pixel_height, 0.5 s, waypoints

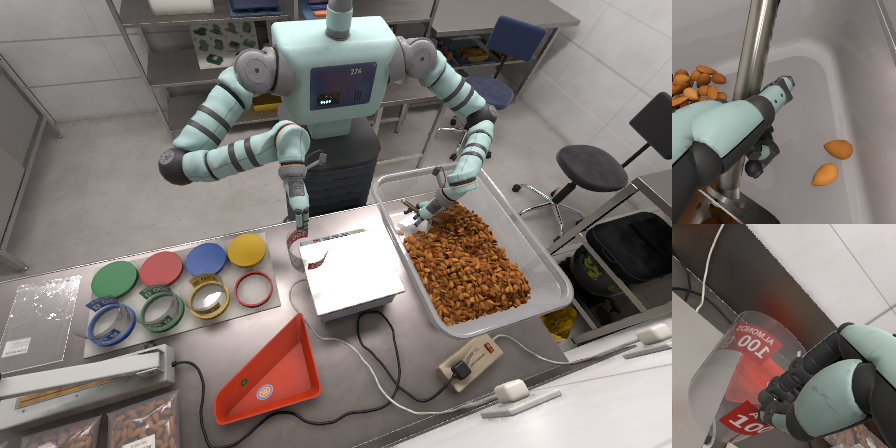R -38 618 414, 3 96 -26, 16 -26 -95, 0, tips 12 32 104, 19 41 105, 5 46 105. L 347 822 614, 6 91 40, 67 -33 66, 0, tips 56 -78 68, 19 -44 59, 4 -47 73. Base. Camera 838, 6 82 56, 100 -7 0

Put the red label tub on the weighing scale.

R349221213499468499500t504521491i497486493m500492496 L420214015500500500500t498498499i500500496m500504493 B500500500
